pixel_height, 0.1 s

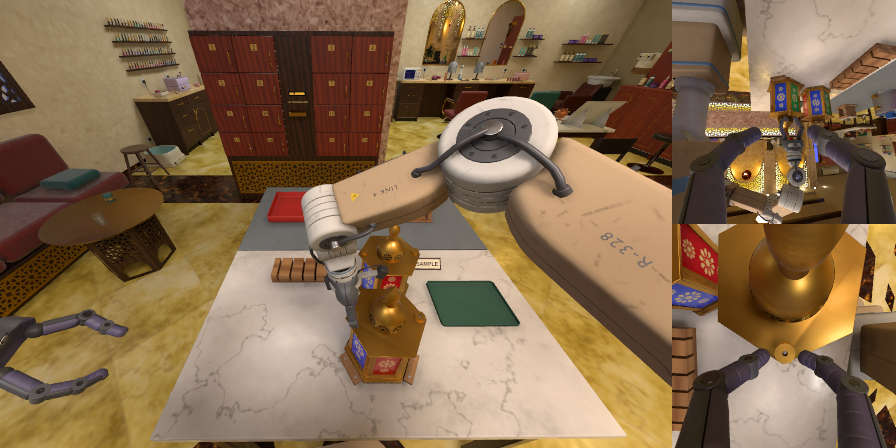R 43 490 283, 19 98 0, 3 0 -100, 30, tips 0 -24 146, 0 23 147. L -364 382 149, 79 57 22, -26 0 97, 49, tips 0 33 146, 0 -32 147. Base. Camera 702, 0 63 78, 100 0 0

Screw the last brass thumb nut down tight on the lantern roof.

R353311205496450504499t500500500i500500500 L105351320500500500501t500500500i500499500 B500500500
